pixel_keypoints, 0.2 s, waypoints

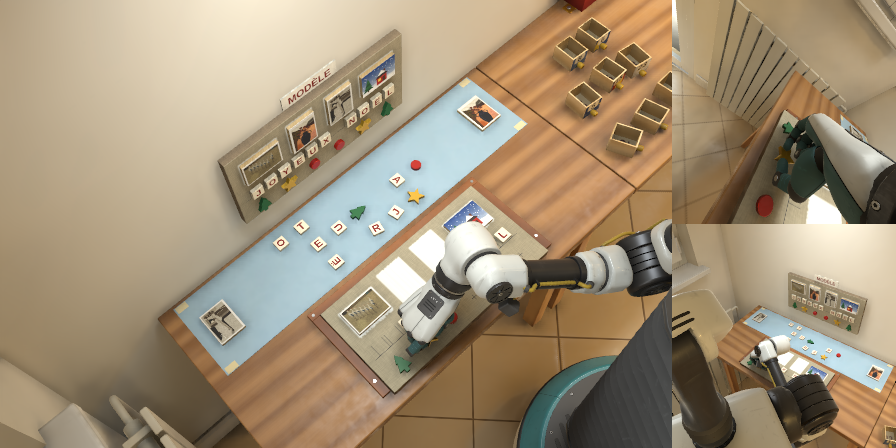R 165 206 1316, 9 47 88, -75 62 -26, 5, tips 17 32 106, 18 61 108, 7 44 66, -10 42 59, -21 41 53. Base. Camera 1298, -8 -47 -88

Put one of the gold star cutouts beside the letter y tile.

R594638507595667507587678508t500501499i500498499m500500500r500500500l500500500 B500500500
